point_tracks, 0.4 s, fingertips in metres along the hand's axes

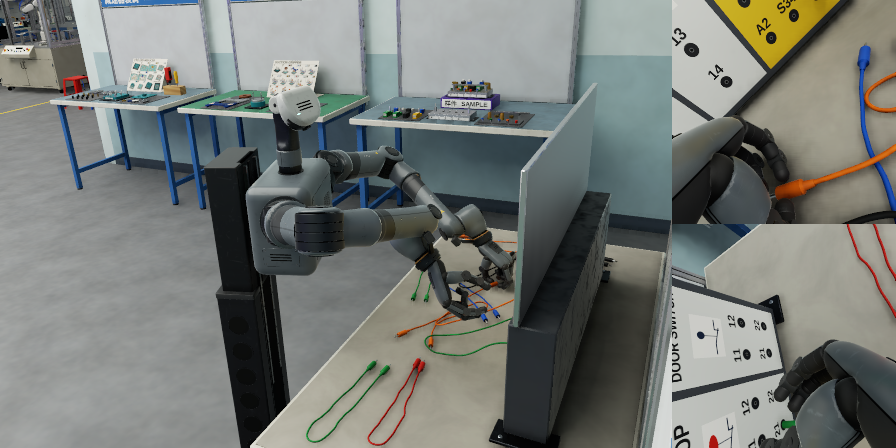R 333 169 1404, 98 21 -6, -22 97 -15, 36, tips 17 20 123, 26 73 125, 6 73 125, -13 40 67. L 488 188 1865, 7 92 39, -76 -20 62, 7, tips 17 -30 107, 25 -62 108, 6 -44 74, -13 -40 66. Base. Camera 921, -6 -92 -39
0: (429.3, 285.5, 1.411)
1: (483.4, 284.8, 1.408)
2: (478.8, 309.1, 1.400)
3 thumb: (0.017, 0.020, 0.123)
4 index: (0.026, 0.073, 0.125)
5 middle: (0.006, 0.073, 0.125)
6 ring: (-0.013, 0.040, 0.067)
10: (497.0, 249.2, 1.818)
11: (491.8, 283.8, 1.873)
12: (499.9, 286.1, 1.857)
13 thumb: (0.017, -0.030, 0.107)
14 index: (0.025, -0.062, 0.108)
15 middle: (0.006, -0.044, 0.074)
16 ring: (-0.013, -0.040, 0.066)
base: (0.000, 0.000, 0.000)

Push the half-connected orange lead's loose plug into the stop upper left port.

0: (429.6, 285.5, 1.411)
1: (483.6, 284.8, 1.408)
2: (479.1, 309.2, 1.400)
3 thumb: (0.017, 0.021, 0.123)
4 index: (0.026, 0.074, 0.124)
6 ring: (-0.013, 0.041, 0.067)
10: (497.2, 250.0, 1.820)
11: (492.7, 284.7, 1.873)
12: (498.7, 286.5, 1.861)
13 thumb: (0.018, -0.033, 0.107)
14 index: (0.025, -0.054, 0.109)
